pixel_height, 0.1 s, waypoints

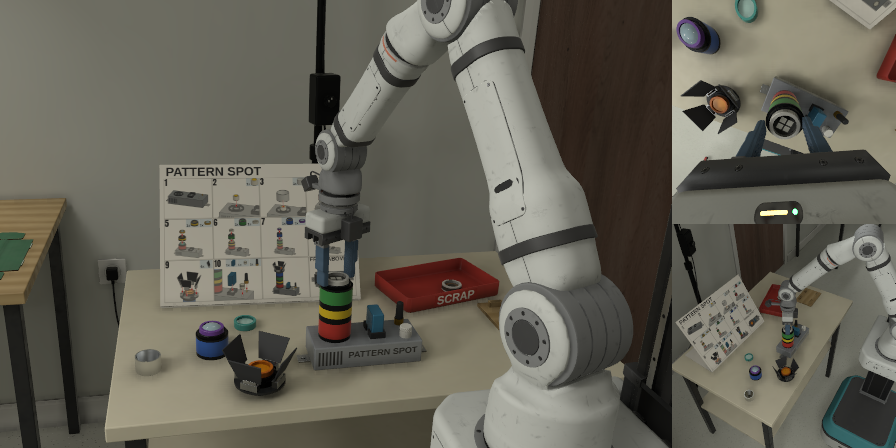R 19 499 1120, 0 100 0, 75 0 67, 52. Base. Camera 666, 1 34 94, 100 -4 0

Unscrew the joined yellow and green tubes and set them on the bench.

R335273167500500500516 B500500500
